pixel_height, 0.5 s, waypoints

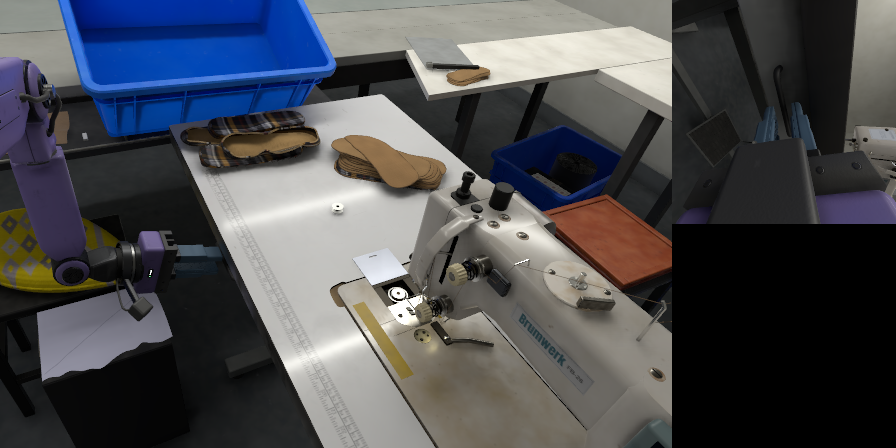R -158 615 599, 85 31 43, 28 -95 14, 20. Camera 644, 6 65 76, 100 -10 0

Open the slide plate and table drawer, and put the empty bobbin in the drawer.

R221259024500500500480
